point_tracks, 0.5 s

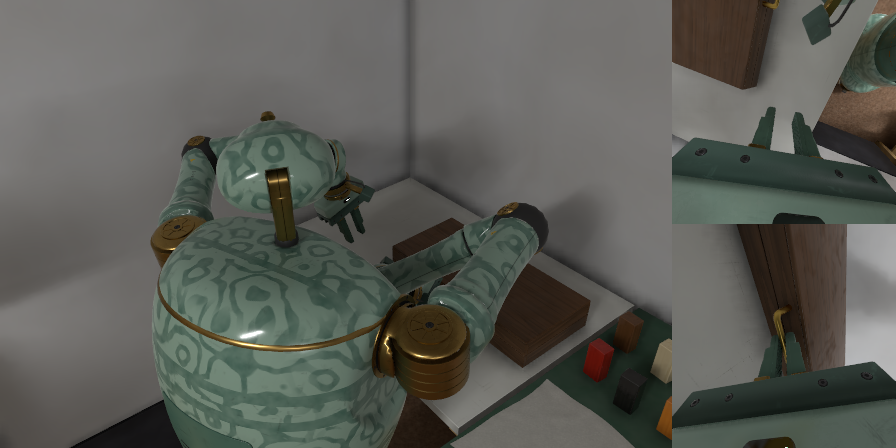R 236 169 1281, 68 23 69, 46 -87 -16, 8. L 42 19 1305, 31 73 60, -73 59 -34, 25. Base. Camera 923, -7 -83 -56
0: (409.2, 291.1, 1.197)
1: (438.2, 304.3, 1.283)
2: (444.3, 293.6, 1.279)
10: (337.0, 190.8, 1.232)
11: (346.3, 237.5, 1.297)
12: (360.6, 225.7, 1.312)
base: (0.000, 0.000, 0.000)

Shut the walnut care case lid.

0: (408.2, 291.8, 1.197)
1: (435.3, 308.3, 1.283)
2: (444.8, 292.0, 1.277)
10: (336.7, 190.8, 1.232)
11: (346.1, 237.5, 1.297)
12: (360.4, 225.7, 1.312)
